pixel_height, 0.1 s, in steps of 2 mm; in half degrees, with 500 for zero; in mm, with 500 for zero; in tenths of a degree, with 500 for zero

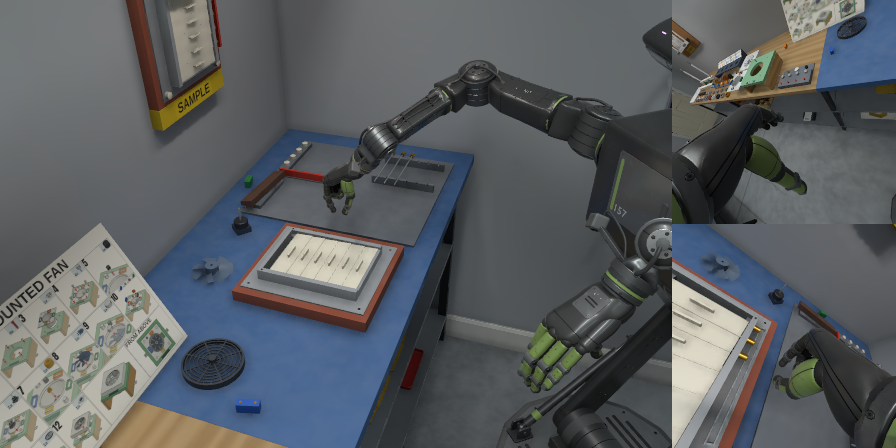R -20 853 1323, -1 100 -4, -89 1 45, 6, tips 14 31 124, 16 62 126, 7 43 70, -10 40 62, -21 38 56. L 304 685 638, 0 100 0, 95 0 31, 96, tips 15 12 123, 21 -106 124, 4 -106 125, -13 -107 122, -28 -104 102. Base. Camera 1744, -2 56 83, 100 3 0

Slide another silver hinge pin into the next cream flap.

R348198445500499501500t500500500i500500500m500500503r500500503l500500501 L561361530 B500500500
